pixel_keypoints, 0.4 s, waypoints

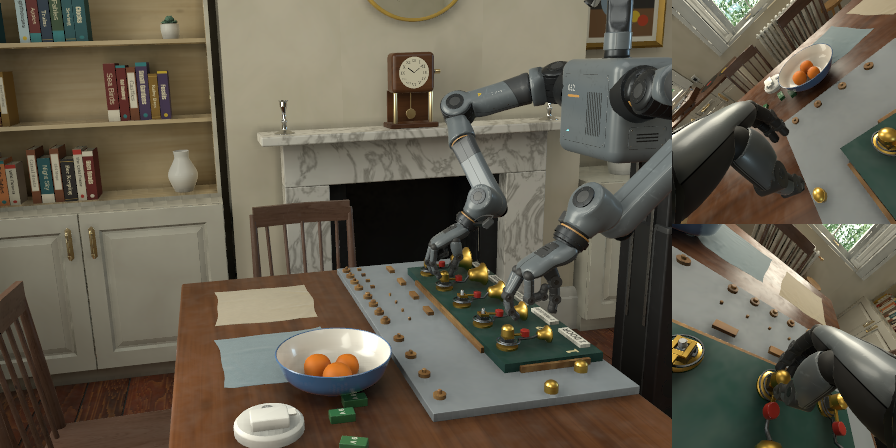R 292 130 1802, 3 97 24, -100 2 5, 17, tips 13 30 123, 25 63 125, 6 64 124, -14 43 56. L 372 159 1271, 3 97 24, 98 -7 18, 63, tips 17 -7 124, 27 -86 125, 6 -87 125, -13 -40 67. Base. Camera 654, -3 -97 -24

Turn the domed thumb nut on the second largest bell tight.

R607506500611571499603570502t514538482i498481492m500481491r500500500 L697533500715620501673627500t500500500i500500500m500499500r500500499 B500500499
